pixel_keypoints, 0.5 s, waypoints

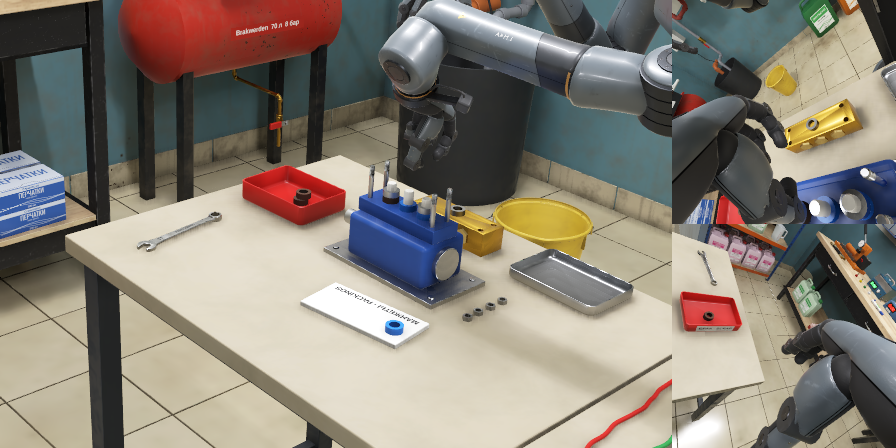R 179 -335 1959, -5 90 43, -100 -6 0, 96, tips 17 -13 122, 29 106 123, 6 107 125, -18 107 121. L 131 -92 1674, -17 86 48, -47 35 -81, 20, tips 17 -22 108, 26 -71 109, 6 -44 76, -13 -40 67. Base. Camera 787, 5 -90 -43

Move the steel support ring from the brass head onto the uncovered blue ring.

R607125500 L634347570612455568623442568t500500500i499500500m500500499r500500500 B500500500
